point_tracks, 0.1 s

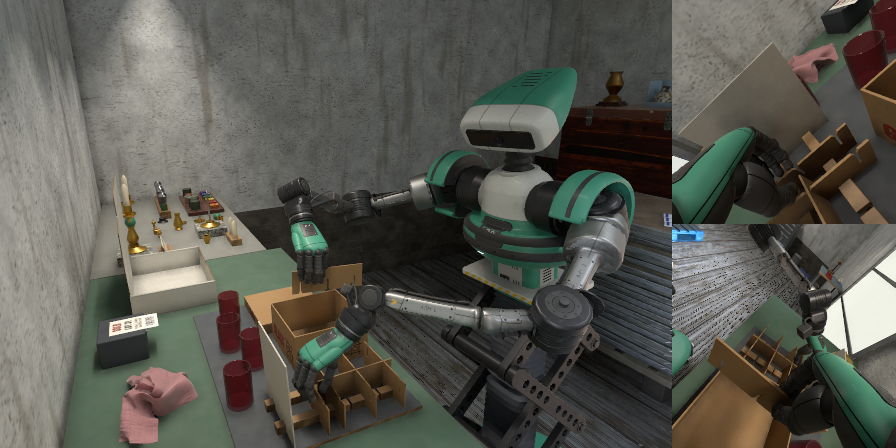R -44 130 1087, 2 96 29, 41 26 -87, 1, tips 15 36 125, 21 51 126, 4 53 124, -13 47 122, -28 49 110. L -41 331 906, -4 96 27, 95 -4 31, 15, tips 15 -32 124, 22 -62 125, 4 -62 125, -12 -62 121, -27 -65 110. Base. Camera 651, -2 -96 -29
0: (315.2, 229.4, 1.052)
1: (315.3, 275.1, 1.096)
2: (318.6, 278.3, 1.078)
3: (0.015, 0.036, 0.125)
4: (0.021, 0.051, 0.126)
5: (0.004, 0.053, 0.124)
6: (-0.013, 0.047, 0.122)
7: (-0.028, 0.049, 0.110)
10: (316.9, 333.7, 0.874)
11: (323.2, 385.8, 0.911)
12: (306.5, 388.5, 0.901)
13: (0.015, -0.032, 0.124)
14: (0.022, -0.062, 0.125)
15: (0.004, -0.062, 0.125)
16: (-0.012, -0.062, 0.121)
17: (-0.027, -0.065, 0.110)
base: (0.000, 0.000, 0.000)

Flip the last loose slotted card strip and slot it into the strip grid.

0: (315.3, 229.4, 1.052)
1: (315.5, 275.1, 1.096)
2: (318.6, 278.1, 1.078)
3: (0.015, 0.042, 0.123)
4: (0.021, 0.047, 0.125)
6: (-0.012, 0.046, 0.121)
7: (-0.027, 0.049, 0.109)
10: (317.1, 333.7, 0.874)
11: (323.2, 385.8, 0.911)
12: (306.8, 388.4, 0.900)
13: (0.015, -0.033, 0.124)
14: (0.021, -0.061, 0.125)
15: (0.004, -0.060, 0.125)
16: (-0.012, -0.061, 0.121)
17: (-0.027, -0.063, 0.110)
